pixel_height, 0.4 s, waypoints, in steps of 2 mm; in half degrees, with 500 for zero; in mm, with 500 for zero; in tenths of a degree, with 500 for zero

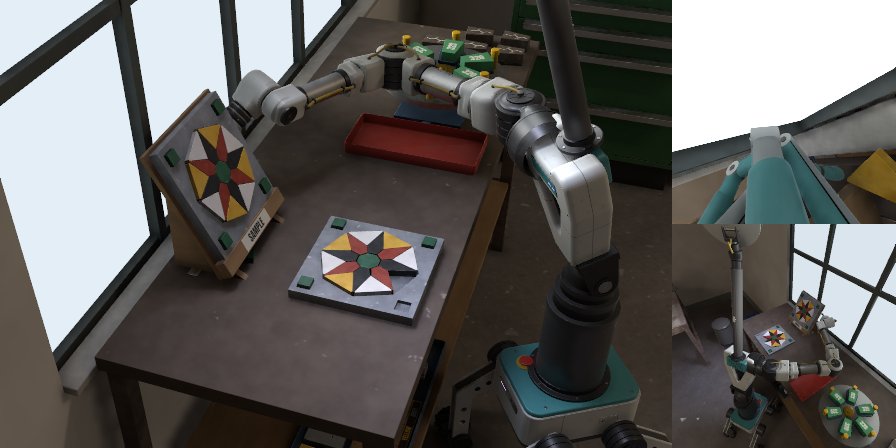R -376 1109 1576, -68 55 -49, 68 72 -13, 98, tips 0 79 155, -38 -32 86, 32 -18 52. Base. Camera 1974, -1 61 79, 100 1 0

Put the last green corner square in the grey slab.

R172192422505502497484t500436543i520519427m482516455
